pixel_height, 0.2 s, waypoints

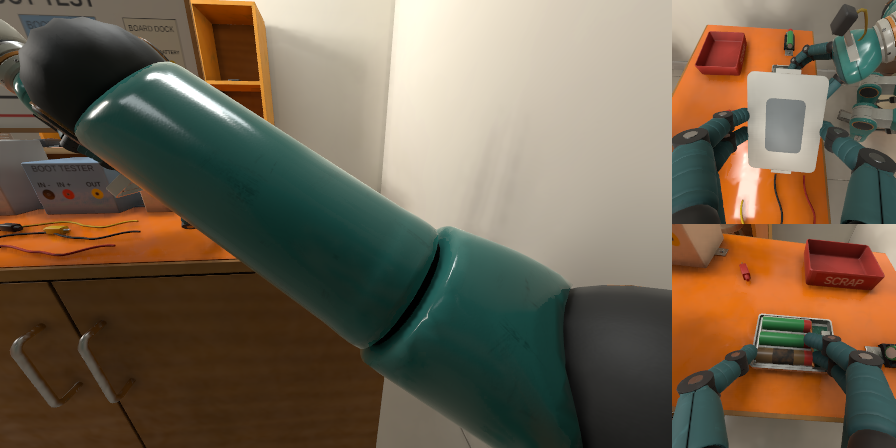R -147 135 332, -6 67 74, 98 -11 17, 56, tips 0 -39 145, 12 29 146, -12 39 147. L -283 42 348, 70 71 6, 8 0 -100, 72, tips 0 45 145, 12 -44 146, -12 -44 147. Base. Camera 164, 0 38 93, 100 0 0

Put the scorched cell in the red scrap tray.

R243223030501499500485t500504500i500500500m500492499 L148162122500500501485t500464491i500530494m500532494 B500500500
